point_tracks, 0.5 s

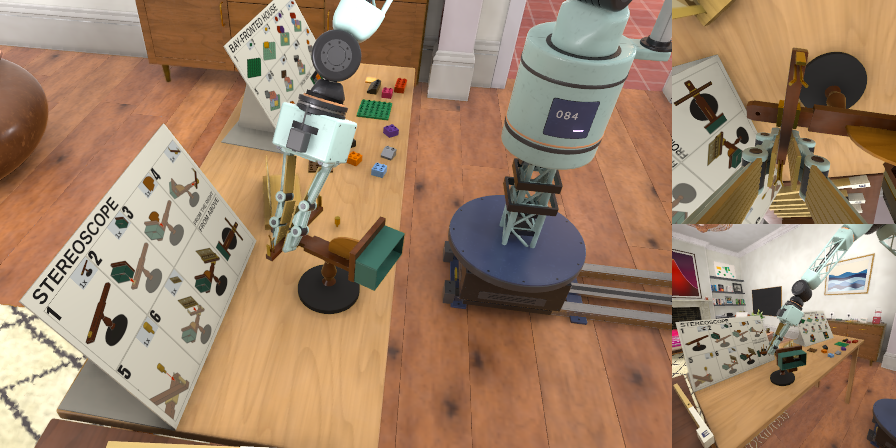R -94 25 1012, -28 93 24, 85 36 -39, 13. Camera 822, 2 -75 -66
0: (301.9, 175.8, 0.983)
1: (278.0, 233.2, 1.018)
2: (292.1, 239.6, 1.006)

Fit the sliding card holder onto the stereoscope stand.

0: (301.7, 175.7, 0.983)
1: (274.8, 231.8, 1.021)
2: (295.5, 241.1, 1.003)
